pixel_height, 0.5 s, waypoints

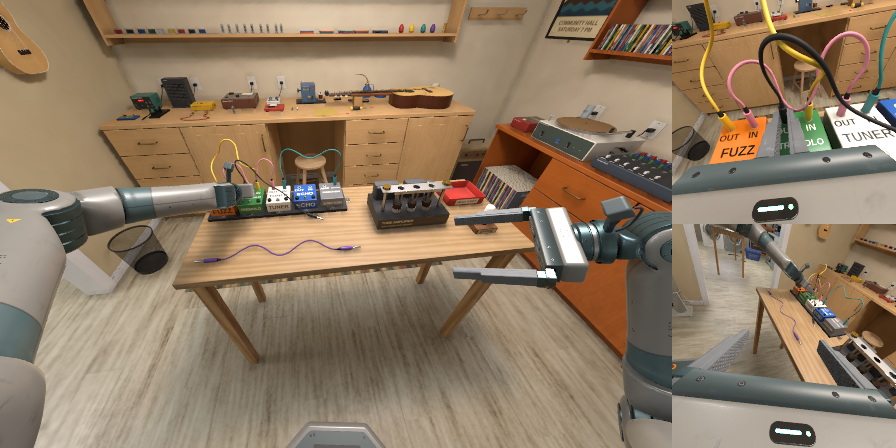R 257 339 316, -83 42 36, 34 -13 93, 128. L -366 498 775, -12 46 88, 99 0 13, 12. Camera 578, 0 67 75, 100 0 0

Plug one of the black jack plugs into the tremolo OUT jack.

R460244239 L243187090499500500516
